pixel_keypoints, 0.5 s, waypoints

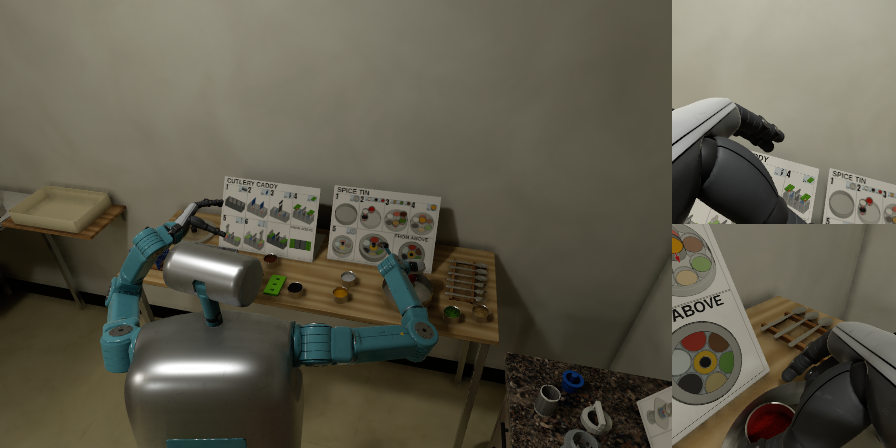R 268 169 1649, -6 28 96, 99 -9 9, 45, tips 15 6 125, 15 88 126, 6 44 68. L -348 -18 1351, 86 11 49, 21 81 -55, 96, tips 15 12 123, 21 -106 124, 4 -106 125. Base. Camera 1194, -2 -81 -59

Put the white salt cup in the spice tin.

R553547492534562486553555495t500498500i500501500m500499505 L344482500
